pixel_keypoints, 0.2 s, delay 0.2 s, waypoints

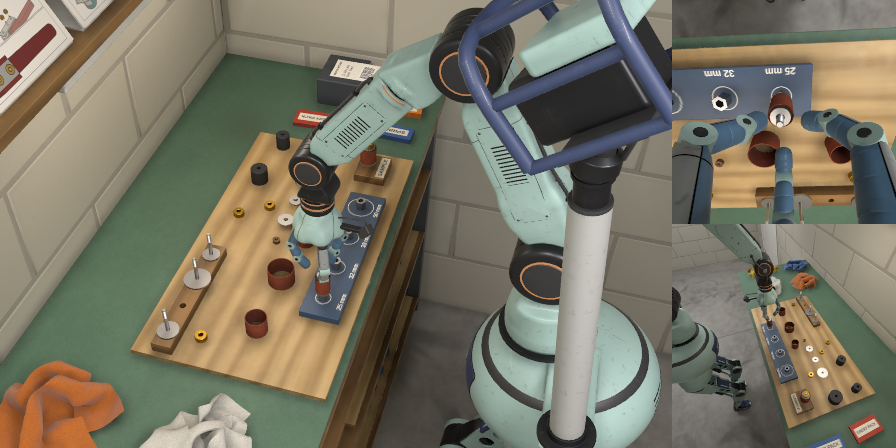R -30 76 1576, 1 72 69, -76 46 -47, 37, tips 0 -26 146, 23 13 147, -23 13 147. Base. Camera 1268, 0 -72 -69

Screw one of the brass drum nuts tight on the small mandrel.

R430508484442562489426596480t500499501i501500500m500500500 B500500500
